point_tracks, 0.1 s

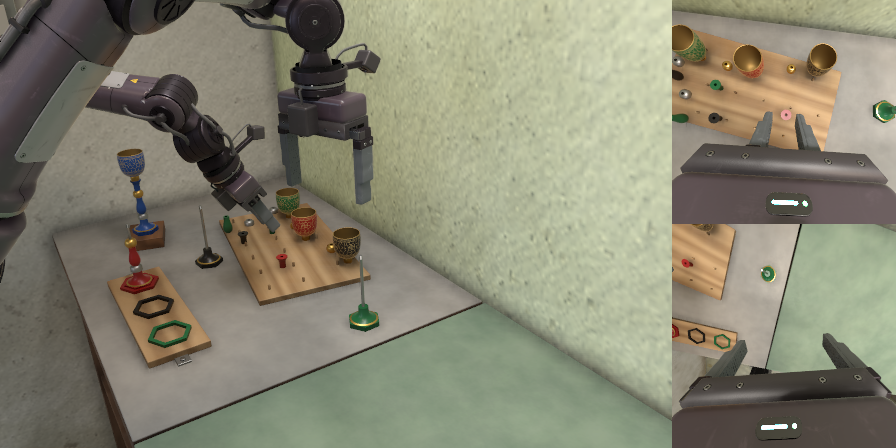R -12 -52 826, 6 91 41, 76 23 -61, 110. L -127 -7 1174, 49 65 59, 52 33 -79, 32. Base. Camera 1406, -6 -91 -42
0: (319.4, 92.0, 0.777)
1: (290.4, 174.2, 0.866)
2: (365.1, 193.0, 0.787)
10: (228.8, 174.7, 1.103)
11: (272.8, 224.0, 1.153)
12: (260.7, 214.8, 1.194)
base: (0.000, 0.000, 0.000)

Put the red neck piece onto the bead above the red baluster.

0: (319.6, 92.1, 0.776)
1: (290.5, 174.3, 0.866)
2: (365.3, 193.1, 0.786)
10: (240.3, 184.2, 1.113)
11: (284.0, 232.2, 1.163)
12: (271.8, 222.8, 1.204)
